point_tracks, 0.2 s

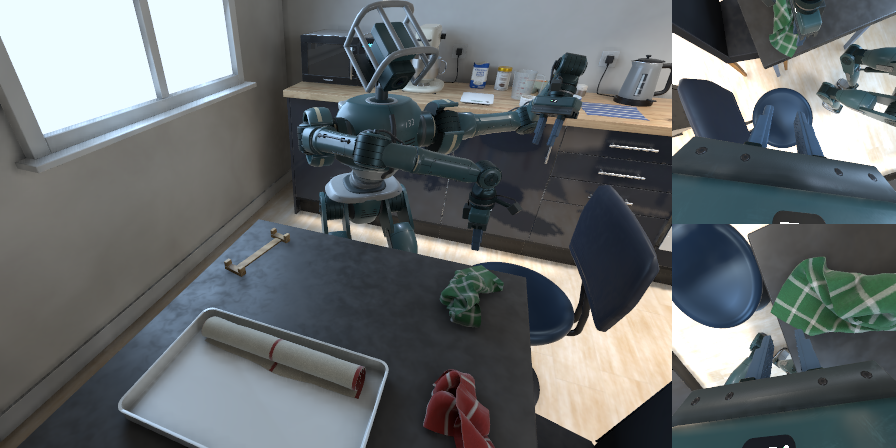R 401 52 1062, 8 86 50, -45 48 -75, 31. L 595 -238 1069, -25 95 19, -58 -31 76, 30. Base. Camera 705, 0 -84 -54
0: (480.8, 204.0, 1.002)
1: (477.2, 236.8, 1.082)
2: (474.3, 246.0, 1.043)
10: (558.2, 97.5, 1.046)
11: (534.0, 138.7, 1.088)
12: (551.6, 141.2, 1.049)
base: (0.000, 0.000, 0.000)

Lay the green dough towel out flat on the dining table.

0: (480.6, 211.4, 1.018)
1: (479.3, 243.7, 1.094)
2: (476.4, 253.0, 1.056)
10: (558.2, 97.5, 1.045)
11: (534.1, 138.8, 1.088)
12: (551.7, 141.2, 1.049)
